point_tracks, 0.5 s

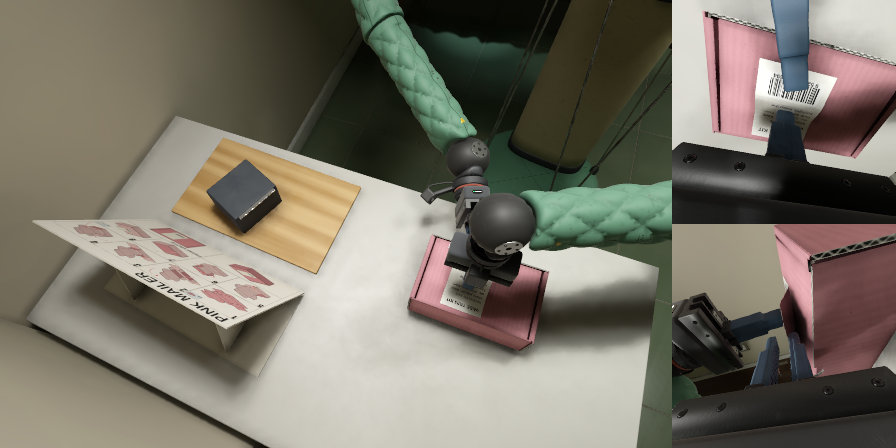R 267 59 808, -4 94 -35, 10 35 93, 14. L 248 107 783, 5 52 85, 92 31 -25, 0. Base. Camera 1671, -9 -45 -89
0: (469.8, 196.4, 0.850)
1: (476.5, 251.2, 0.792)
2: (472.8, 256.3, 0.824)
10: (485.0, 250.9, 0.681)
11: (474.2, 282.6, 0.781)
12: (463.4, 278.8, 0.786)
base: (0.000, 0.000, 0.000)

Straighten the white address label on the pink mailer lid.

0: (470.0, 196.0, 0.850)
1: (476.7, 250.7, 0.792)
2: (472.9, 255.8, 0.824)
10: (482.3, 254.7, 0.699)
11: (472.2, 285.1, 0.799)
12: (461.7, 281.4, 0.804)
